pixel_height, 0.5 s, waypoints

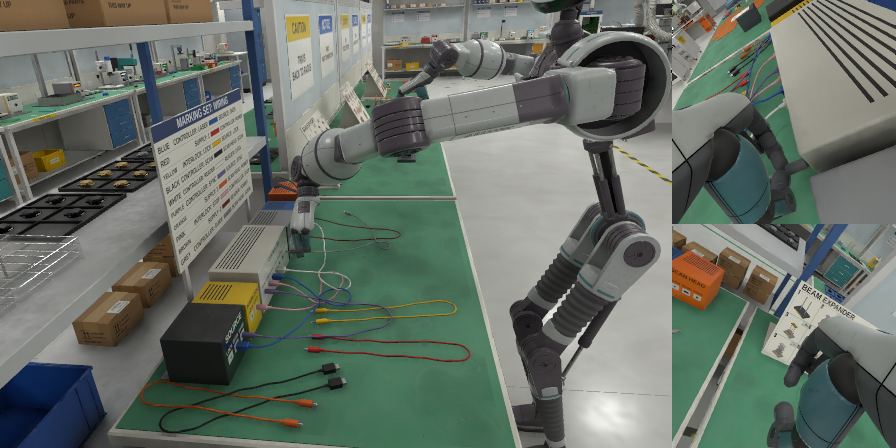R 272 365 1838, 0 100 0, -95 0 30, 10, tips 25 36 133, 26 80 135, 9 54 93. L -130 634 1231, -2 100 0, -1 0 100, 0, tips 24 -46 133, 28 -66 135, 9 -56 79. Base. Camera 675, -2 40 92, 100 5 0

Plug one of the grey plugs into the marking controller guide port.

R410115310500500500499t500500501i500500500m499501500 L300253041500500500500t501494497i501505498m500500501 B500500500
